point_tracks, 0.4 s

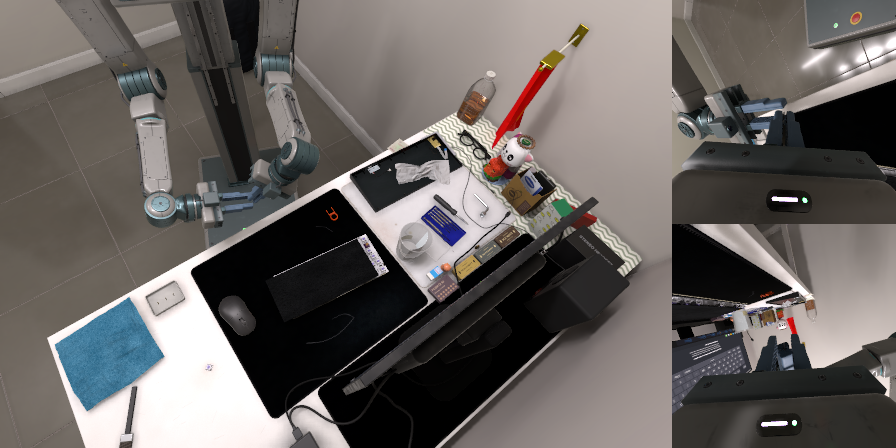R -237 -61 963, 89 -13 44, -28 -92 28, 20. L -215 -71 949, -65 39 66, 76 33 55, 4. Camera 1720, 6 -46 -89
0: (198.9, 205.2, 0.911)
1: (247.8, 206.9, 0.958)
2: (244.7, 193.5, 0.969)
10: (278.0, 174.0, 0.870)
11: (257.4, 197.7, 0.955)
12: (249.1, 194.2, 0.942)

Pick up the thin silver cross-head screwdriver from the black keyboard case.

0: (189.5, 206.2, 0.900)
1: (239.5, 207.8, 0.947)
2: (236.5, 194.3, 0.958)
10: (282.7, 170.9, 0.869)
11: (260.9, 194.7, 0.953)
12: (254.2, 191.9, 0.942)
